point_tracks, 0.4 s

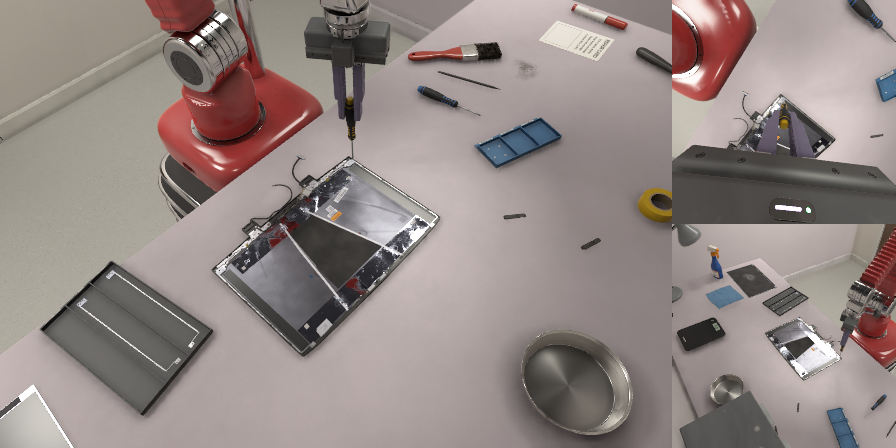R 26 -206 852, 6 60 80, 97 15 -18, 17. Camera 720, -6 -58 -82
0: (347.1, 51.5, 0.756)
1: (339.6, 109.1, 0.855)
2: (359.4, 111.2, 0.849)

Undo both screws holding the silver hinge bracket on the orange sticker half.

0: (348.4, 51.5, 0.756)
1: (344.5, 105.7, 0.860)
2: (353.1, 114.0, 0.846)
